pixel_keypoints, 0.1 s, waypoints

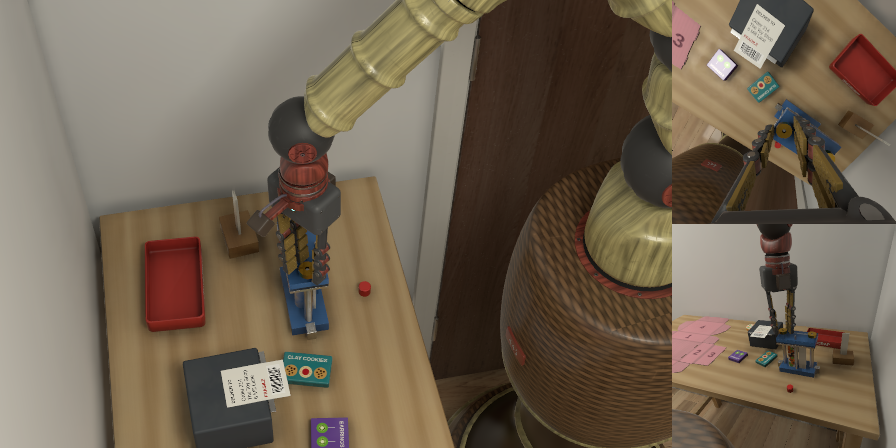R -42 57 1483, 0 62 78, -75 -51 41, 32. Camera 1359, 0 -62 -78

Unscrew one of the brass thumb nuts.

R468478500484556508458557492
